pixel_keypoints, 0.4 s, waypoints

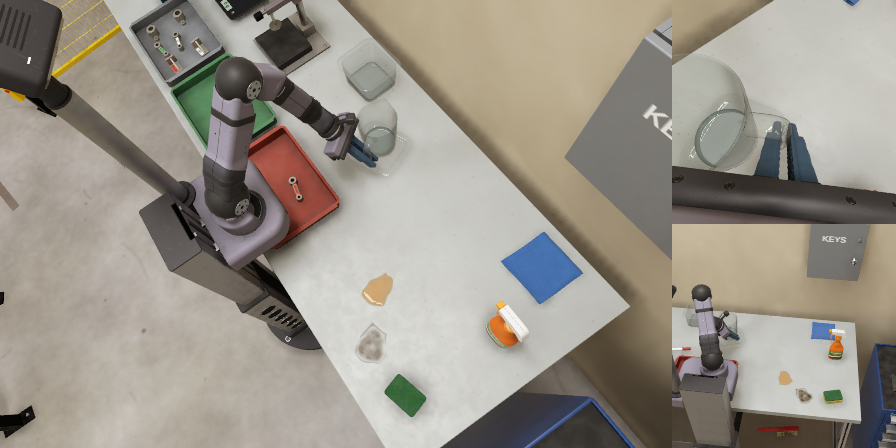R 108 -189 1350, 66 40 63, -34 91 -23, 10. Camera 1292, -16 -33 -93

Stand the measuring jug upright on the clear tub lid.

R509375500536400500534409501
